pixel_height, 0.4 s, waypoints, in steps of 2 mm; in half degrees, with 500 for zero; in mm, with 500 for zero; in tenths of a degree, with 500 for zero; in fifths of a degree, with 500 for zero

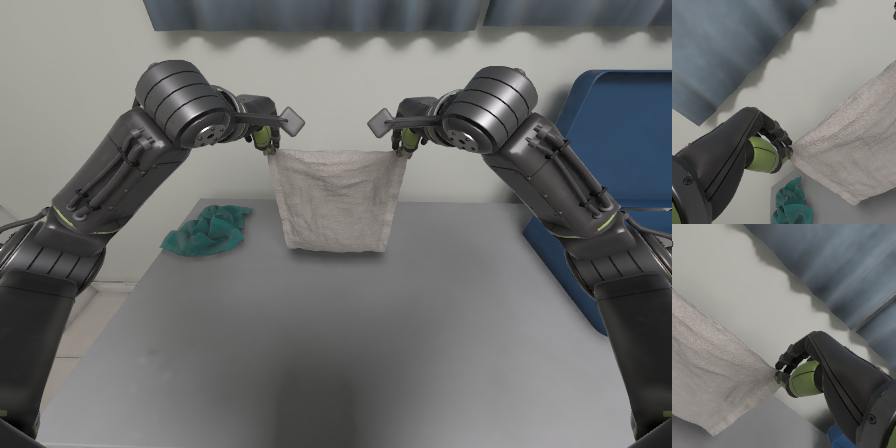R 125 208 444, -2 88 47, -10 -46 88, 1, tips 16 43 123, 22 59 126, 4 58 126, -13 51 122, -28 53 109. L -125 207 446, 0 89 46, -14 45 -88, 0, tips 16 -44 122, 20 -58 126, 4 -56 125, -12 -51 122, -27 -53 109. Base. Head 0 42. Camera 1343, 0 67 74, 100 0 0

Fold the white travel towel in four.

R401180546485500499499t502522489i498482493m501493496r500500500l500500500 L269179547485500501501t502479490i499517493m500507497r500500500l500500500 B500500500
